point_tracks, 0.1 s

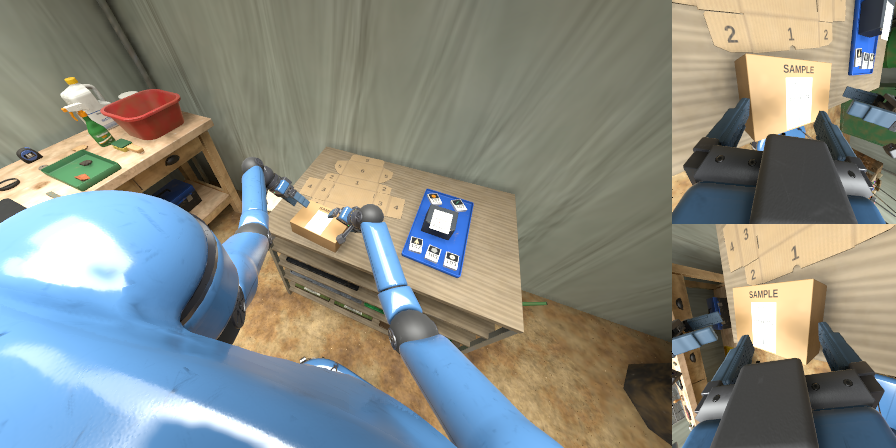R 23 -9 865, -35 6 94, 81 52 27, 94. L -151 -88 924, 64 50 58, 61 12 -79, 94. Base. Head 30 51. Camera 1607, 0 -63 -78
0: (354.2, 218.4, 0.753)
1: (328.8, 212.9, 0.850)
2: (352.6, 228.3, 0.880)
10: (275.3, 184.3, 0.854)
11: (305.4, 202.5, 0.879)
12: (292.2, 201.1, 0.969)
base: (0.000, 0.000, 0.000)
head: (0.515, 0.897)

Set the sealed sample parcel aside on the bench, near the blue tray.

0: (353.1, 218.2, 0.755)
1: (328.0, 212.9, 0.852)
2: (351.8, 228.2, 0.882)
10: (274.6, 184.3, 0.857)
11: (304.7, 202.4, 0.881)
12: (291.7, 201.1, 0.971)
base: (0.000, 0.003, -0.001)
